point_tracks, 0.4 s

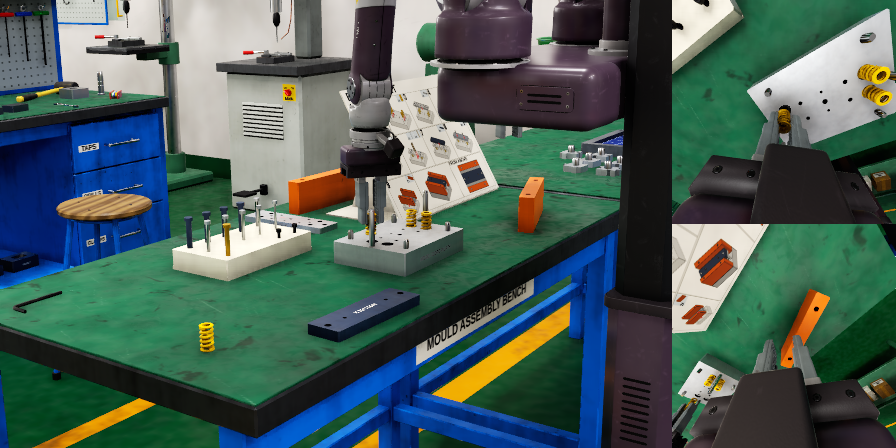R 352 -189 1970, 1 97 25, 97 -7 25, 26. L 61 -14 1682, 2 97 24, 97 -8 23, 18. Base. Camera 487, -2 -97 -25
0: (509.9, 71.2, 1.940)
1: (497.5, 131.1, 1.964)
2: (518.2, 129.9, 1.975)
10: (369.2, 146.5, 1.652)
11: (380.4, 213.9, 1.686)
12: (359.2, 215.5, 1.677)
base: (0.000, 0.000, 0.000)

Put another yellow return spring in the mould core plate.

0: (509.8, 71.2, 1.940)
1: (497.4, 131.1, 1.964)
2: (518.1, 130.0, 1.975)
10: (370.5, 147.2, 1.653)
11: (376.6, 214.9, 1.684)
12: (365.5, 215.8, 1.680)
